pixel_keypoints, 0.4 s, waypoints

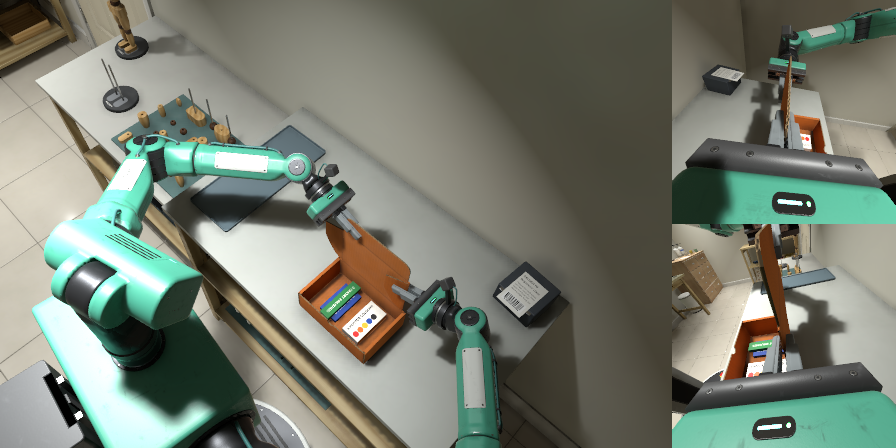R 151 152 1353, -69 -35 64, 69 -60 41, 7. L 52 21 1341, 67 74 -7, -70 60 -40, 3. Base. Camera 1380, 0 -55 -83

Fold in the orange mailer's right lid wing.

R601625502558596503563588501 L486457501515519498525505503 B500500500
